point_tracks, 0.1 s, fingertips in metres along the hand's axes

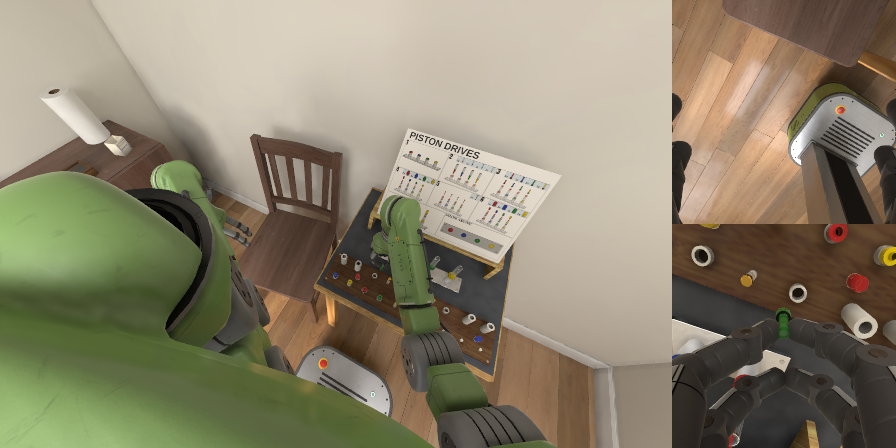R 152 112 790, 0 55 84, -100 -8 5, 2, tips 18 -9 147, 18 9 147, -18 6 146, -18 -6 146. L -338 46 734, 0 55 84, 100 -4 2, 126, tips 18 74 147, 18 -74 147, -18 -74 147, -18 74 147. Base. Camera 823, 0 -55 -84
0: (389.2, 239.7, 0.690)
1: (385.8, 258.2, 0.790)
2: (378.8, 257.6, 0.791)
3 thumb: (0.018, -0.009, 0.147)
4 index: (0.018, 0.009, 0.147)
5 middle: (-0.018, 0.006, 0.146)
6 ring: (-0.018, -0.006, 0.146)
10: (203.8, 215.3, 0.633)
11: (246.4, 237.4, 0.735)
12: (197.0, 239.3, 0.732)
13 thumb: (0.018, 0.074, 0.147)
14 index: (0.018, -0.074, 0.147)
15 middle: (-0.018, -0.074, 0.147)
16 ring: (-0.018, 0.074, 0.147)
base: (0.000, 0.000, 0.000)

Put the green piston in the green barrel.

0: (405.6, 230.9, 0.659)
1: (399.6, 251.5, 0.759)
2: (393.1, 250.9, 0.760)
3 thumb: (0.018, -0.003, 0.145)
4 index: (0.018, 0.001, 0.144)
5 middle: (-0.018, 0.002, 0.144)
6 ring: (-0.018, -0.002, 0.144)
10: (203.9, 215.3, 0.633)
11: (246.5, 237.4, 0.736)
12: (197.2, 239.3, 0.732)
